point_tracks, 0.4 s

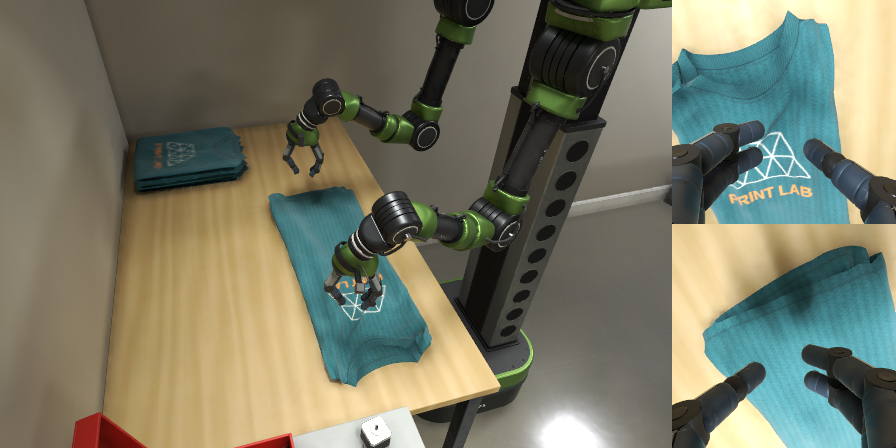R -92 -158 1375, -1 77 64, 100 4 -4, 29, tips 0 -23 146, 12 22 147, -12 23 147. L 36 159 1001, -1 77 64, -100 -1 0, 31, tips 0 24 145, 12 -24 147, -12 -24 147. Base. Camera 1716, 1 -77 -64
0: (301.8, 131.4, 1.299)
1: (294.9, 168.0, 1.376)
2: (311.7, 168.7, 1.374)
3: (0.000, -0.023, 0.146)
4: (0.012, 0.022, 0.147)
5: (-0.012, 0.023, 0.147)
10: (354.4, 257.6, 0.924)
11: (340.2, 298.4, 1.001)
12: (364.2, 298.6, 1.001)
13: (0.000, 0.024, 0.145)
14: (0.012, -0.024, 0.147)
15: (-0.012, -0.024, 0.147)
base: (0.000, 0.000, 0.000)

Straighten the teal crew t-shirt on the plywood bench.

0: (293.7, 135.4, 1.297)
1: (290.9, 172.0, 1.374)
2: (300.0, 172.3, 1.373)
3: (0.000, -0.008, 0.142)
4: (0.012, 0.010, 0.145)
5: (-0.012, 0.011, 0.144)
10: (334.8, 232.7, 0.989)
11: (326.3, 272.3, 1.067)
12: (341.7, 273.7, 1.064)
13: (0.000, 0.020, 0.145)
14: (0.012, -0.020, 0.146)
15: (-0.012, -0.020, 0.146)
